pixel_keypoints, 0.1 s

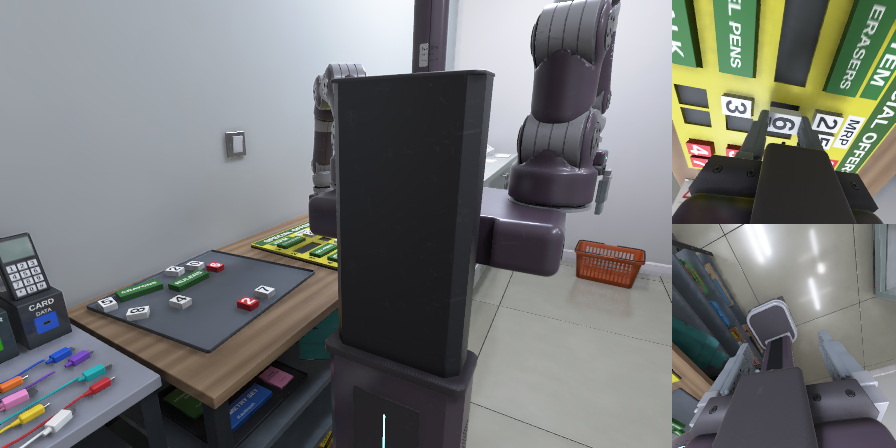R 531 -44 844, 2 96 30, 72 19 -66, 94. L -40 17 1319, 3 96 29, -82 -15 56, 42. Base. Camera 457, -2 -96 -30

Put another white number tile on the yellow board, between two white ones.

R742389500705464500762476500 L487458501482506499494510504 B500500500
